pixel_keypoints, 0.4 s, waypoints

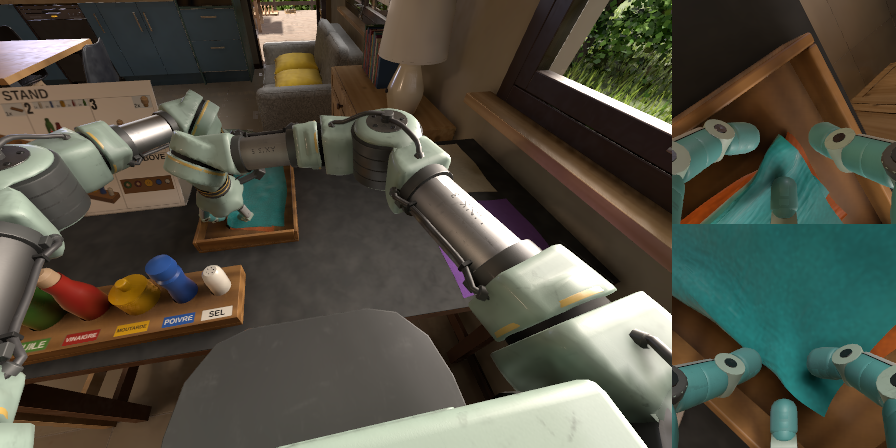R -255 -31 596, -19 28 94, 9 96 -27, 33, tips 0 -25 146, 22 12 146, -21 12 147. L -306 -178 725, -11 16 98, -12 -98 15, 36, tips 0 26 147, 23 -13 147, -23 -13 147. Base. Head -10 48. Camera 470, 0 -66 -75

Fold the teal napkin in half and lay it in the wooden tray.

R382450504395463505395498501t500500500i500500500m500500500 L382382502396395502397426501t500500500i500500500m500500500 B500500500 E500500
